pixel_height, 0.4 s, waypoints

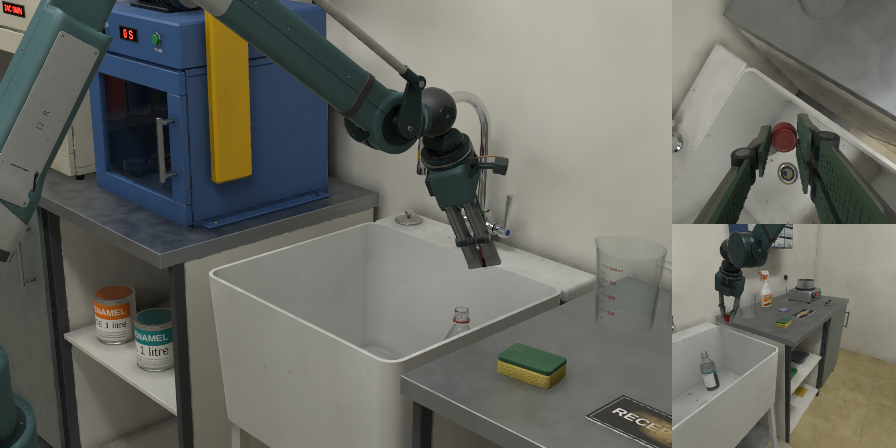R 272 694 1814, 36 91 22, -23 31 -92, 33. Camera 1128, 0 34 94, 100 0 0

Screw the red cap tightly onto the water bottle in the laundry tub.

R456260379485452495490
